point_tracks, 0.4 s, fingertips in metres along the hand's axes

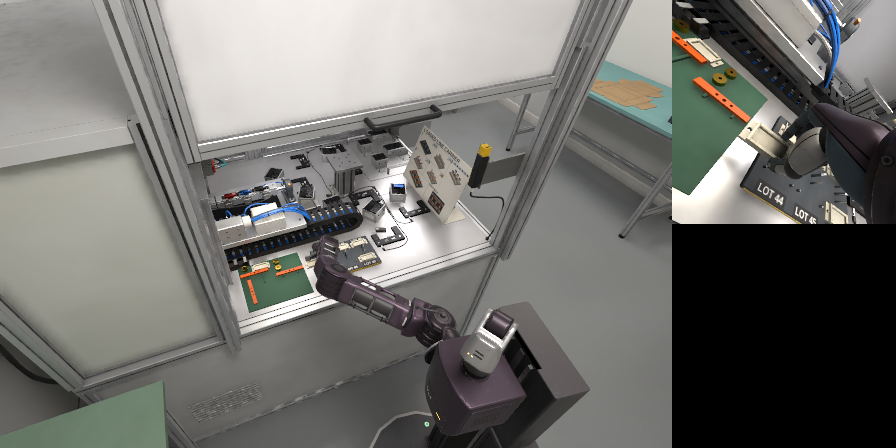R -72 147 1522, 1 73 68, -36 -63 69, 14, tips 13 20 104, 12 58 105, 5 36 54, -8 33 49, -18 34 44. Base. Camera 1252, 0 -72 -69
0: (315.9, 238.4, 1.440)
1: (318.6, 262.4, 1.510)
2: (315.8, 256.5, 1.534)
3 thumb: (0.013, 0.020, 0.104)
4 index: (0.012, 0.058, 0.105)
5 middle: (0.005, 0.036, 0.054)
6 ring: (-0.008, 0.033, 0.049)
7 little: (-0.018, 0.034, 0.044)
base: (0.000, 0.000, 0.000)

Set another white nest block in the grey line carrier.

0: (341.4, 230.0, 1.466)
1: (341.5, 253.3, 1.539)
2: (339.6, 249.9, 1.553)
3 thumb: (0.014, 0.034, 0.101)
4 index: (0.014, 0.045, 0.101)
5 middle: (0.005, 0.037, 0.053)
6 ring: (-0.008, 0.035, 0.048)
7 little: (-0.017, 0.034, 0.043)
